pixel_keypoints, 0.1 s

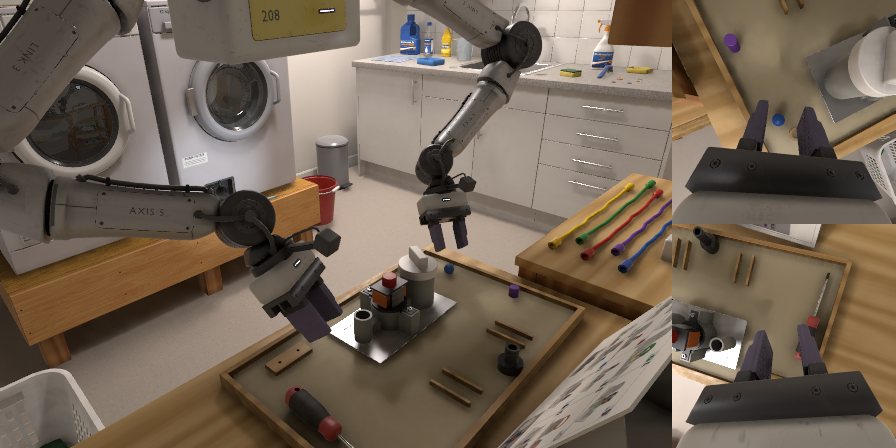R -19 132 667, 59 79 14, -35 41 -84, 34. L 238 40 1010, 16 96 -23, -98 12 -16, 38. Base. Camera 570, -4 -90 -43

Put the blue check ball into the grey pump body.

R432540501 L601455508600538507626532507 B500500500
